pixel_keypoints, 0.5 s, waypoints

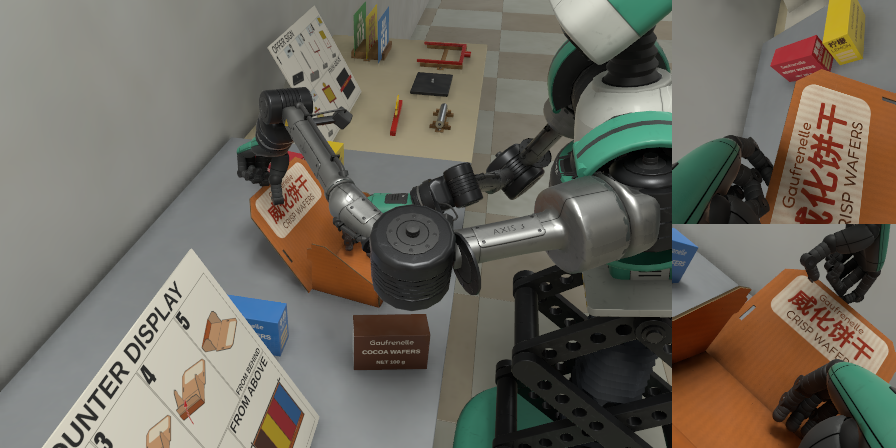R 48 44 1130, -37 74 56, -91 -40 -7, 25, tips 16 28 123, 21 69 125, 4 69 126, -13 69 122, -27 71 109. L -117 -47 1065, -10 90 43, 37 44 -82, 29, tips 16 -16 107, 16 -77 108, 6 -44 74, -10 -41 66, -21 -39 60. Base. Camera 683, -1 -83 -55

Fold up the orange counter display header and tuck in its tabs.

R551471506545555508507531506t501467501i500500500m500500500r500500500l500500500 L482342449480454453471439451t500500500i500500499m500500500l500500500 B500500500
